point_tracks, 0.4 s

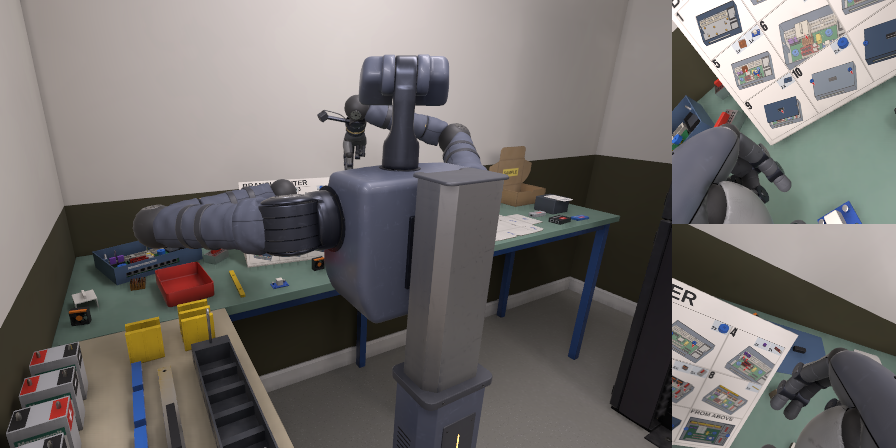R 44 -188 1295, -1 95 30, 0 -30 95, 29, tips 15 25 124, 24 69 125, 7 69 125, -10 40 66, -21 39 60. L -174 75 1156, -1 95 30, 46 27 -85, 15, tips 15 -26 125, 15 -68 125, 6 -44 74, -10 -40 66, -21 -39 60. Base. Camera 547, 1 -95 -31
0: (348.9, 130.1, 1.258)
1: (348.3, 168.1, 1.271)
2: (347.9, 165.6, 1.318)
3: (0.015, 0.025, 0.124)
4: (0.024, 0.069, 0.125)
5: (0.007, 0.069, 0.125)
6: (-0.010, 0.040, 0.066)
7: (-0.021, 0.039, 0.060)
10: (275.3, 209.5, 1.119)
11: (278.9, 250.1, 1.141)
12: (275.0, 246.3, 1.170)
13: (0.015, -0.026, 0.125)
14: (0.015, -0.068, 0.125)
15: (0.006, -0.044, 0.074)
16: (-0.010, -0.040, 0.066)
17: (-0.021, -0.039, 0.060)
base: (0.000, 0.000, 0.000)

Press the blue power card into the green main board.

0: (349.3, 130.2, 1.259)
1: (348.6, 168.1, 1.272)
2: (348.1, 165.7, 1.319)
3: (0.016, 0.025, 0.124)
6: (-0.010, 0.041, 0.066)
10: (276.3, 227.8, 1.137)
11: (279.8, 267.4, 1.158)
12: (276.0, 263.2, 1.188)
16: (-0.010, -0.041, 0.066)
